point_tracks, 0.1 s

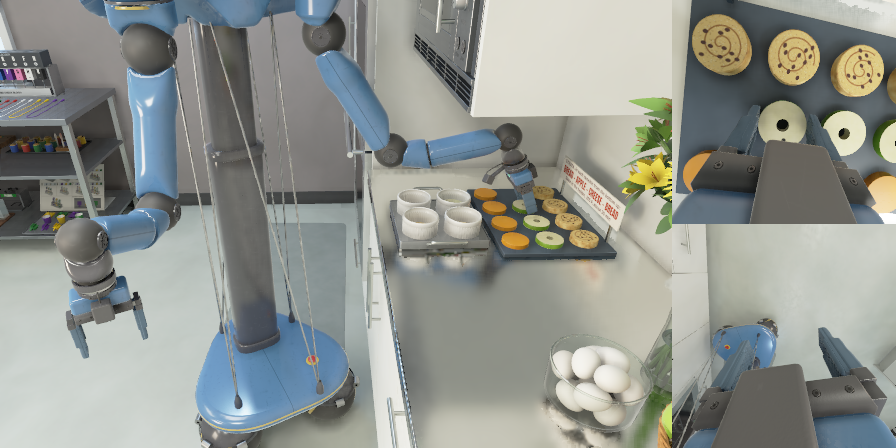R -423 221 899, 1 87 50, -89 24 -40, 94. L 563 -62 1392, 42 79 46, 1 50 -87, 67. Base. Camera 680, -1 -87 -50
0: (97.0, 288.4, 0.840)
1: (144.8, 328.8, 0.922)
2: (80.7, 348.9, 0.877)
10: (515.9, 167.7, 1.337)
11: (531.2, 208.8, 1.354)
12: (520.7, 195.3, 1.429)
base: (0.000, 0.000, 0.000)

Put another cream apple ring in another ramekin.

0: (96.9, 288.4, 0.840)
1: (144.7, 328.8, 0.922)
2: (80.5, 348.9, 0.877)
10: (514.7, 161.8, 1.321)
11: (529.9, 203.0, 1.340)
12: (519.7, 190.2, 1.412)
